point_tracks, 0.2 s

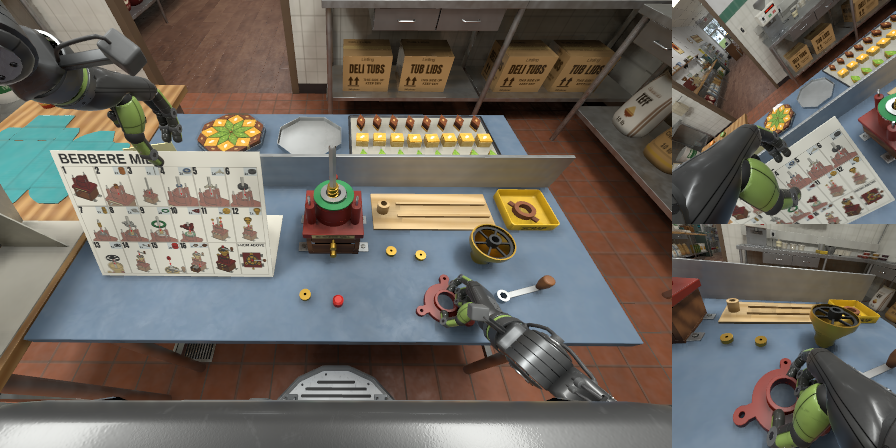R 248 179 617, -45 33 83, 43 -73 52, 29, tips 16 17 108, 16 78 109, 6 44 68, -10 40 61, -21 40 55. L -274 -124 427, 0 58 81, 0 81 -58, 42, tips 15 -18 125, 24 -75 126, 6 -75 125, -9 -40 66, -21 -39 60. Base. Head 0 54. Camera 618, 0 -58 -81
0: (491.9, 296.0, 0.517)
1: (440.6, 310.8, 0.604)
2: (445.3, 292.0, 0.630)
3: (0.016, 0.017, 0.108)
4: (0.016, 0.078, 0.109)
5: (0.006, 0.044, 0.068)
6: (-0.010, 0.040, 0.061)
7: (-0.021, 0.040, 0.055)
10: (111.0, 64.9, 0.329)
11: (154.9, 158.3, 0.408)
12: (169.6, 132.9, 0.445)
13: (0.015, -0.018, 0.125)
14: (0.024, -0.075, 0.126)
15: (0.006, -0.075, 0.125)
16: (-0.009, -0.040, 0.066)
17: (-0.021, -0.039, 0.060)
base: (0.000, 0.000, 0.000)
head: (0.002, 0.949)

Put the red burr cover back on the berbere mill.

0: (492.0, 295.5, 0.516)
1: (441.4, 307.5, 0.607)
2: (444.7, 294.4, 0.625)
3: (0.017, 0.028, 0.106)
4: (0.018, 0.067, 0.106)
5: (0.006, 0.044, 0.066)
6: (-0.010, 0.040, 0.058)
7: (-0.021, 0.040, 0.054)
10: (111.0, 64.9, 0.329)
11: (154.8, 158.3, 0.409)
12: (169.6, 132.9, 0.445)
13: (0.015, -0.018, 0.124)
15: (0.006, -0.076, 0.125)
16: (-0.010, -0.040, 0.066)
